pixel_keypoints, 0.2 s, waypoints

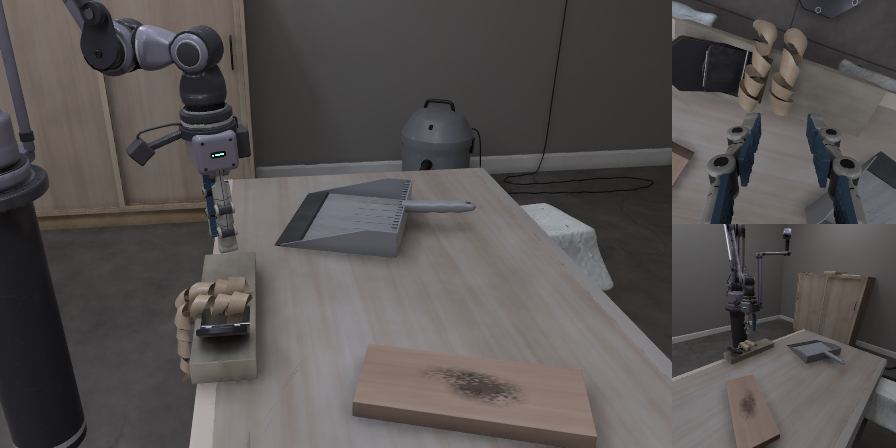R -152 9 818, 4 90 44, -40 -39 83, 40. Camera 1218, 0 -90 -43

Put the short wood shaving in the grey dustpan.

R377394508394534508383506507
